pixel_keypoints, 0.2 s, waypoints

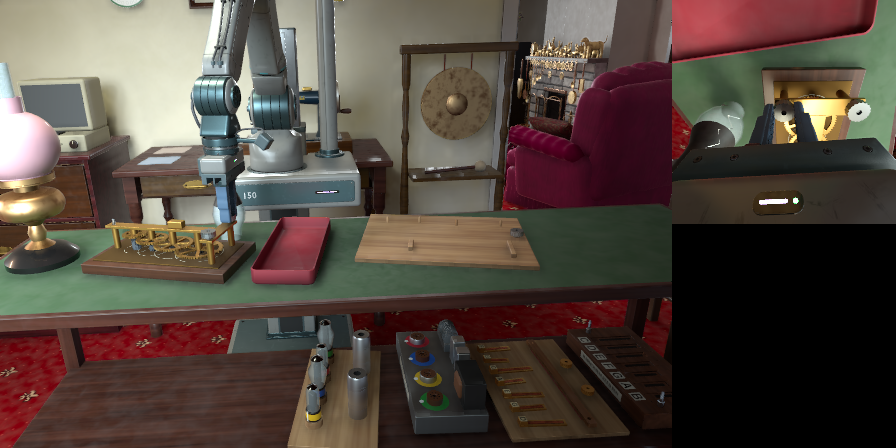R -210 -21 985, 2 94 34, -14 34 -93, 23. Base. Camera 398, -3 -94 -33

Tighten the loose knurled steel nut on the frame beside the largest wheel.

R386393499395481488389485512
